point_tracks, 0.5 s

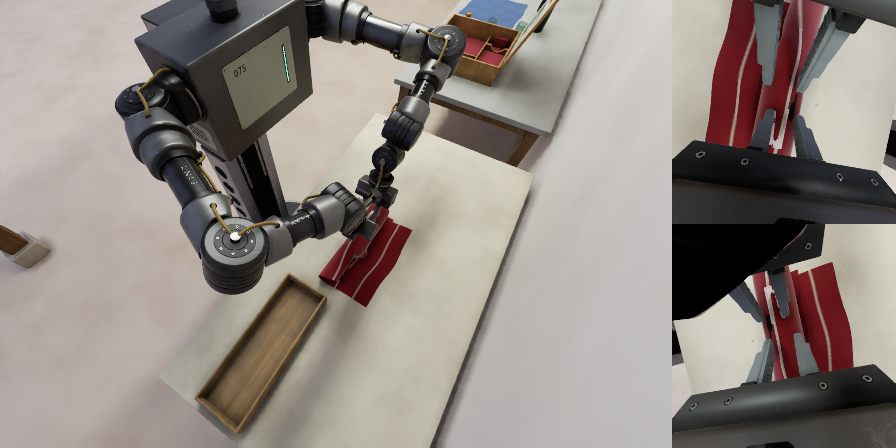R 75 14 903, 24 17 96, 84 46 -29, 28. L 97 -21 943, -21 76 61, -84 -46 29, 28. Base. Camera 884, -2 -51 -86
0: (353.3, 220.5, 0.788)
1: (353.6, 224.1, 0.910)
2: (367.7, 231.7, 0.896)
10: (377.9, 183.5, 0.870)
11: (359.7, 212.8, 0.950)
12: (373.3, 219.9, 0.936)
base: (0.000, 0.000, 0.000)

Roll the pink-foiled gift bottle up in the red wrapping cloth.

0: (357.4, 226.8, 0.801)
1: (357.1, 229.5, 0.922)
2: (371.1, 237.1, 0.908)
10: (404.0, 195.8, 0.844)
11: (382.9, 224.6, 0.925)
12: (397.2, 232.2, 0.911)
